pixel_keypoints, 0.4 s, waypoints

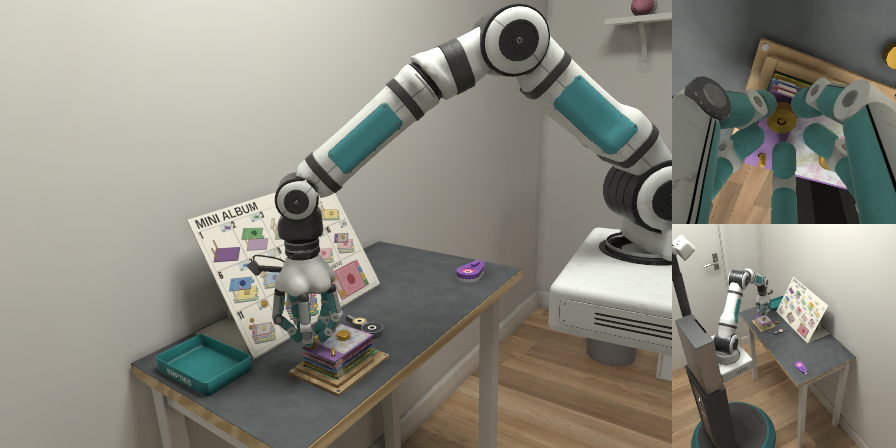R -46 194 948, 7 95 29, 96 -15 24, 29, tips 0 -22 146, 21 -7 147, 13 18 146, -13 18 146, -21 -7 147. Base. Camera 1339, -7 -95 -29

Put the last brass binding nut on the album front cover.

R470546522466645512484632530t500499501i500500500m500500500r500500500l500500500
